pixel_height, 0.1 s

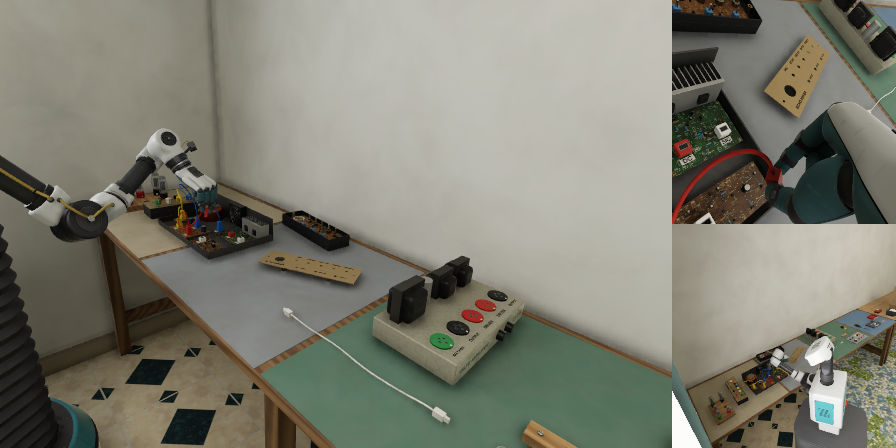R -379 380 1085, 2 100 7, 97 -1 -26, 1, tips 15 35 124, 16 58 126, 7 45 62, -10 42 56, -22 42 51. Base. Camera 522, 2 35 94, 100 -5 0

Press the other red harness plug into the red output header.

R210205146518520493499t502514495i502485495m500499501r500500500l500500500
